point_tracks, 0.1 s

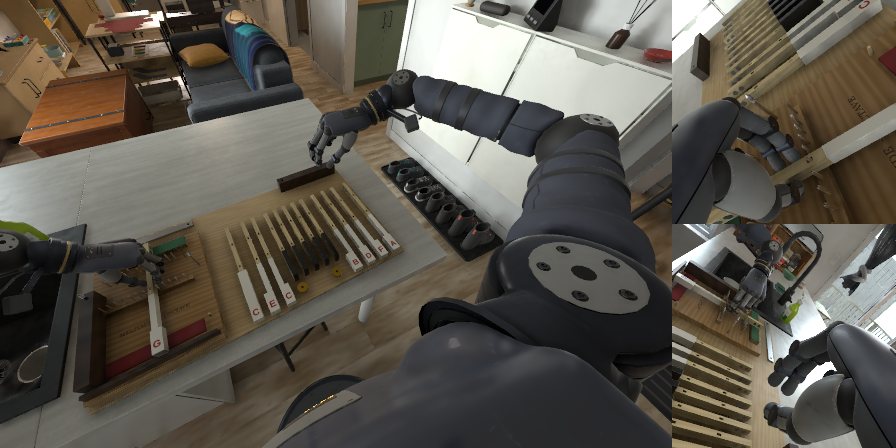R -26 -145 579, -41 66 63, -86 -5 -51, 13, tips 15 33 125, 24 61 125, 7 61 125, -10 41 66, -22 39 60. L -430 127 571, 7 61 79, -86 44 -26, 14, tips 15 -32 124, 24 -61 125, 6 -61 125, -10 -40 62, -21 -39 57. Base. Camera 1499, 0 -62 -79
0: (346.4, 112.3, 0.503)
1: (329.9, 162.0, 0.587)
2: (317.4, 159.5, 0.570)
3: (0.015, 0.033, 0.125)
4: (0.024, 0.061, 0.125)
5: (0.007, 0.061, 0.125)
6: (-0.010, 0.041, 0.066)
7: (-0.022, 0.039, 0.060)
10: (106.3, 251.4, 0.476)
11: (139.9, 282.1, 0.566)
12: (155.6, 274.8, 0.575)
13: (0.015, -0.032, 0.124)
14: (0.024, -0.061, 0.125)
15: (0.006, -0.061, 0.125)
16: (-0.010, -0.040, 0.062)
17: (-0.021, -0.039, 0.057)
base: (0.000, 0.000, 0.000)

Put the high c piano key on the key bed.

0: (340.1, 116.6, 0.505)
1: (325.6, 165.6, 0.590)
2: (312.7, 163.5, 0.573)
3: (0.015, 0.032, 0.125)
4: (0.024, 0.060, 0.125)
5: (0.007, 0.060, 0.125)
6: (-0.010, 0.041, 0.065)
7: (-0.021, 0.039, 0.059)
10: (102.7, 249.3, 0.468)
11: (137.3, 280.8, 0.559)
12: (153.2, 273.4, 0.567)
13: (0.015, -0.033, 0.124)
14: (0.023, -0.061, 0.125)
16: (-0.010, -0.040, 0.064)
17: (-0.021, -0.039, 0.060)
